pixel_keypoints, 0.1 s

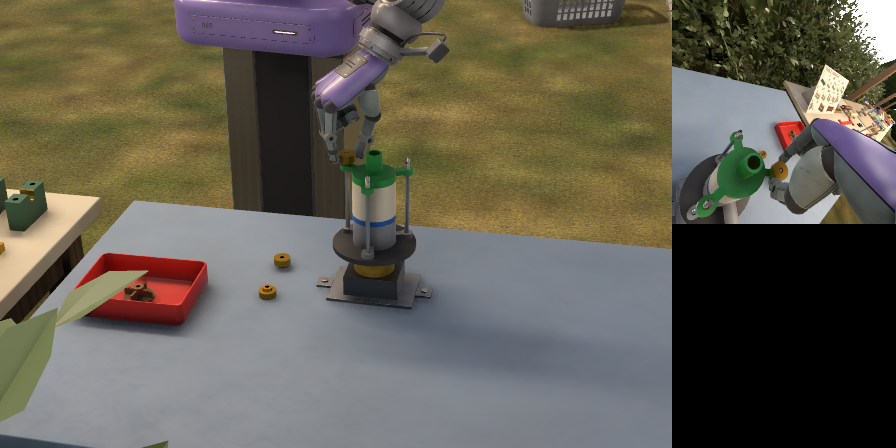R 14 -97 1376, 2 88 48, -90 23 -38, 6, tips 14 29 122, 16 67 122, 7 33 70, -8 28 65, -17 31 56. Base. Camera 1561, -2 -88 -47

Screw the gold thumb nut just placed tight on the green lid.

R508265501513387503505394498t499501499i500501500m500500501r500500499l501500501 B500500500
